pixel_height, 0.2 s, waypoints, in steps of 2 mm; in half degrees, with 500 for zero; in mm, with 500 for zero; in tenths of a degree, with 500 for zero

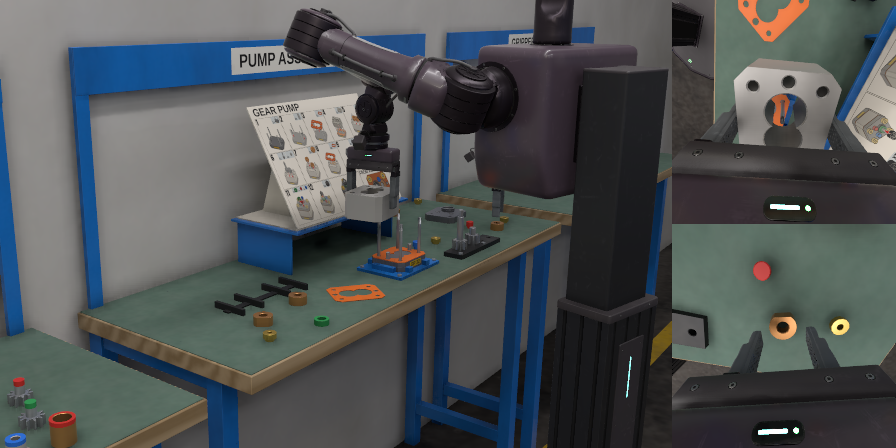R 451 539 2198, 0 100 0, 34 0 94, 52. L 84 420 1798, -1 100 -1, -88 0 48, 92. Base. Camera 1444, 0 26 97, 100 -1 0

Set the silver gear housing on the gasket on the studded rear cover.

R497209452 L386197511500509499487 B500500500
